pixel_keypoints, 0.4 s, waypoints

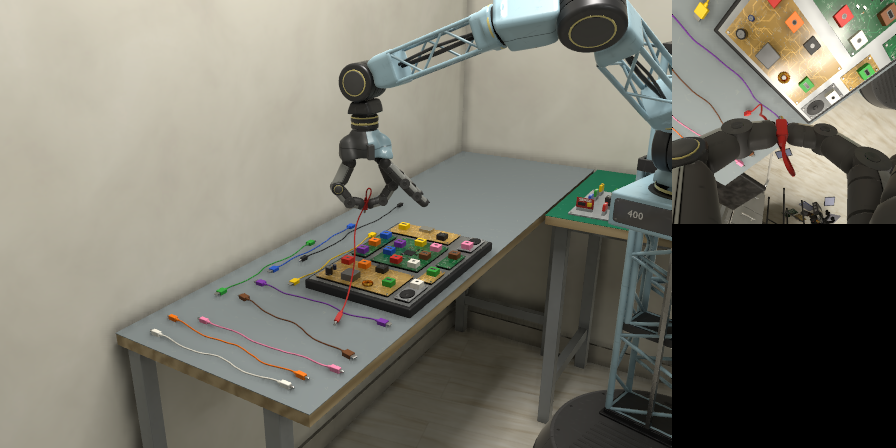R 68 -38 1533, 4 95 32, 99 -9 14, 4, tips 0 -17 157, 30 126 155, 0 10 160, -30 123 158. Base. Camera 739, -3 -93 -36

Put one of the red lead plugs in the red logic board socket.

R550427586551502577559499576t500522485i500500500m500466472r500504496 B500500500
